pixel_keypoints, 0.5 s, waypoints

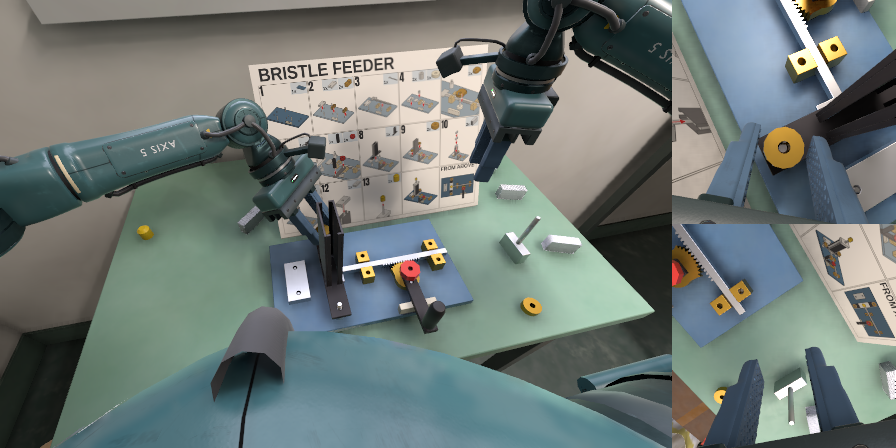R 216 -89 435, 0 65 76, 14 -76 64, 32. L -25 9 509, 52 71 47, -43 70 -58, 35. Base. Head -12 50. Camera 1257, 0 -64 -77

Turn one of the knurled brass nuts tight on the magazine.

R682287498 L435454434485513515484500478 B500500500 E500498
